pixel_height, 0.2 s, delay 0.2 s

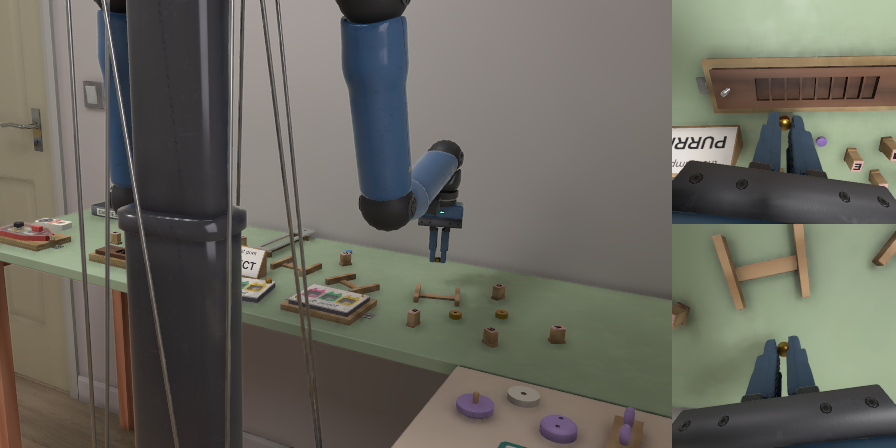R 241 447 1447, 0 100 1, -98 0 19, 13. L -395 445 1531, -1 100 0, -77 -1 64, 13. Base. Camera 516, 1 25 97, 100 -3 0

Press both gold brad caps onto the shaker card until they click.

R405265066499478501487 L191246069500514499487
